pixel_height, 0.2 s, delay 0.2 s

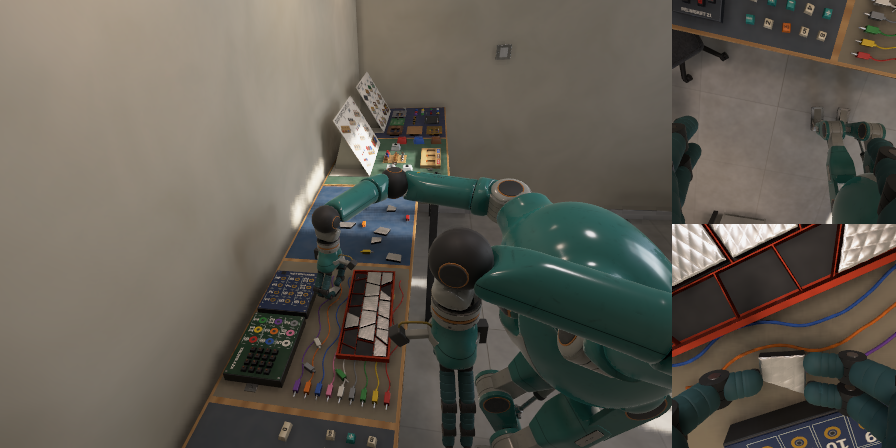R -68 752 877, 0 100 -1, -50 -1 -87, 27, tips 0 -23 129, 12 21 130, -12 21 130. L 121 520 375, 0 100 0, 6 0 100, 126, tips 0 75 145, 12 -74 147, -12 -74 147. Base. Camera 786, -4 52 85, 100 8 0

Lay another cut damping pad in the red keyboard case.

R337306054500565500485t500503499i500498500m500499500 L447388266 B500500500
